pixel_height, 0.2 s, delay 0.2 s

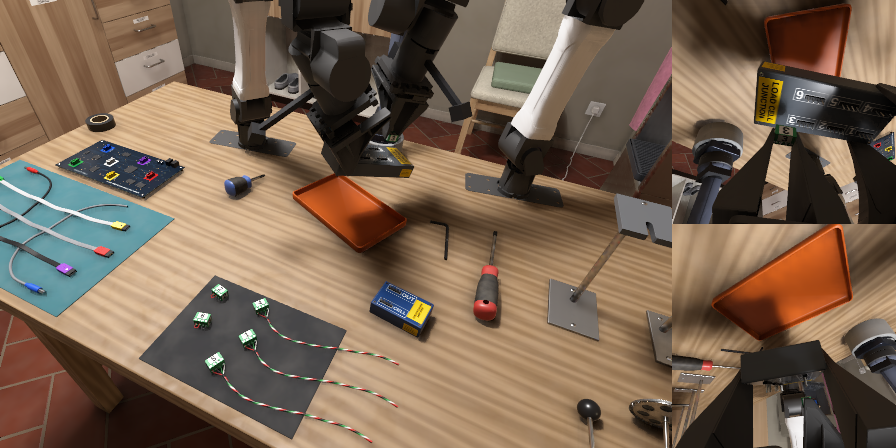R 21 346 554, 44 87 21, -38 -3 92, 70. L 113 325 608, -30 94 13, -90 -24 -36, 19. Camera 481, 3 67 75, 100 -5 0

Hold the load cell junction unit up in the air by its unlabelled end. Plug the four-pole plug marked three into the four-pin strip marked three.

R338157135500500500490 L378133153506500508490
